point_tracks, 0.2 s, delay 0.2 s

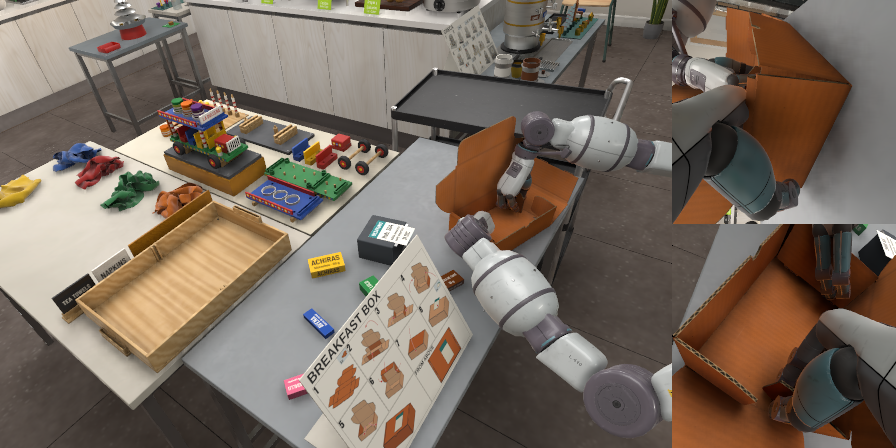R 555 -57 1436, 30 59 75, -78 60 -17, 0, tips 22 41 154, 29 61 154, 6 60 152. L 364 24 1348, -26 13 96, -83 47 -29, 36, tips 22 -36 151, 30 -93 154, 6 -91 153. Base. Camera 959, -11 -76 -64
0: (513.3, 178.9, 1.346)
1: (516.0, 202.7, 1.437)
2: (511.4, 206.5, 1.434)
3: (0.022, 0.041, 0.154)
4: (0.029, 0.061, 0.154)
5: (0.006, 0.060, 0.152)
10: (482.9, 226.2, 1.233)
11: (452.4, 235.6, 1.340)
12: (466.8, 226.6, 1.356)
13: (0.022, -0.036, 0.151)
14: (0.030, -0.093, 0.154)
15: (0.006, -0.091, 0.153)
base: (0.000, 0.000, 0.000)

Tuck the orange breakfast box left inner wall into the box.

0: (513.0, 184.0, 1.359)
1: (516.4, 206.6, 1.450)
2: (511.8, 210.6, 1.447)
3: (0.023, 0.066, 0.146)
4: (0.029, 0.050, 0.149)
5: (0.006, 0.059, 0.151)
10: (481.7, 226.5, 1.235)
11: (450.6, 236.6, 1.341)
12: (466.5, 226.5, 1.359)
13: (0.021, -0.029, 0.153)
14: (0.030, -0.091, 0.155)
15: (0.005, -0.090, 0.154)
